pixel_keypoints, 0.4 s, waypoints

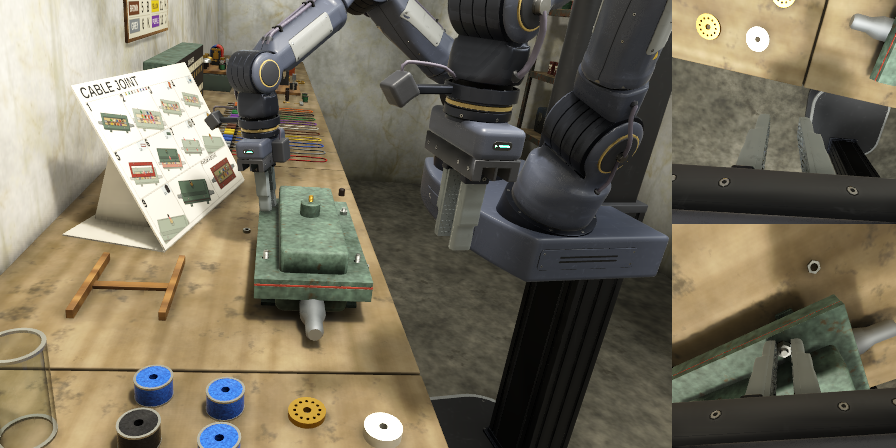R -121 -39 962, 5 92 39, 25 -39 89, 12. L 123 7 568, -10 92 38, -24 -39 89, 26. Base. Camera 427, 9 -92 -38

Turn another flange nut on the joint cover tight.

R424365499423466510439463489 L638340501606497500625523500 B500500500
